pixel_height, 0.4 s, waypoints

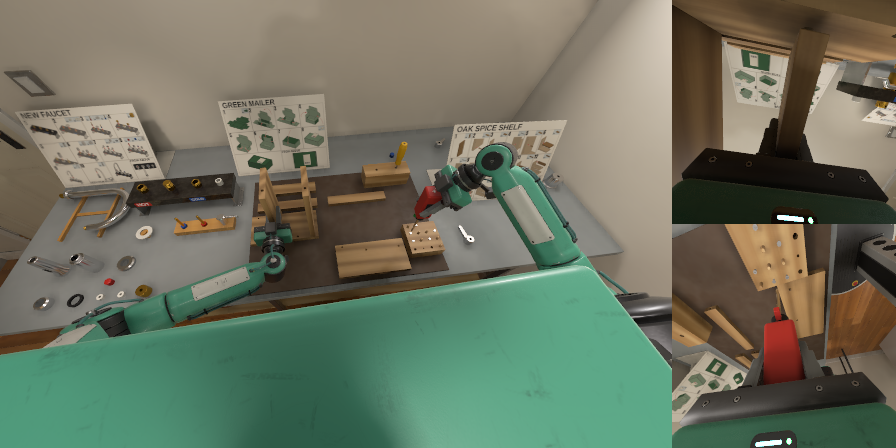R 256 533 390, -51 86 -1, 2 1 -100, 42. L -212 626 439, -15 4 99, -99 0 -15, 18. Base. Head -9 58. Camera 762, 0 85 53, 100 0 0

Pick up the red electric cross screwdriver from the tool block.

R426215214500500501490 L274213119500500500482 B500500500
